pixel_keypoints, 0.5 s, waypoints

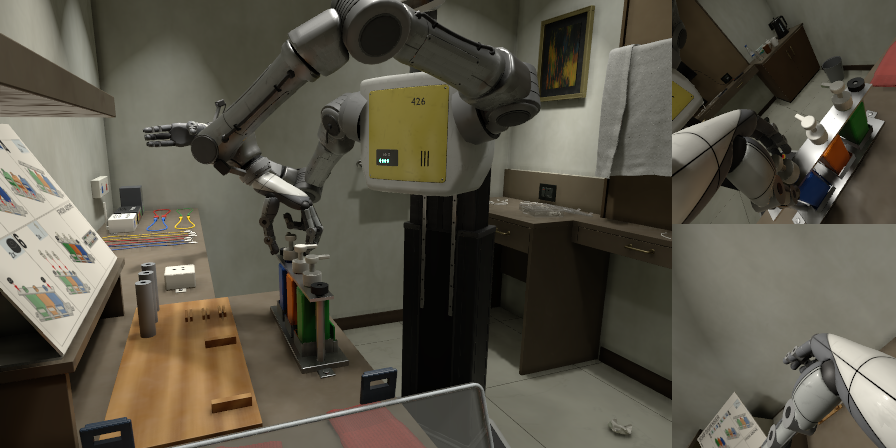R -445 -249 1188, -1 23 -97, -100 9 3, 104, tips 9 -10 133, 25 112 135, 7 113 135, -11 113 131. L -88 46 852, 1 98 19, -100 0 5, 44, tips 14 -21 134, 26 -81 136, 7 -81 136, -11 -43 71. Base. Camera 361, -1 -98 -20

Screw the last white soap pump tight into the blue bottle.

R350359500357357500313364500 L452441502442533502465533503t502490500i500512500m500511500r500500499 B500500500
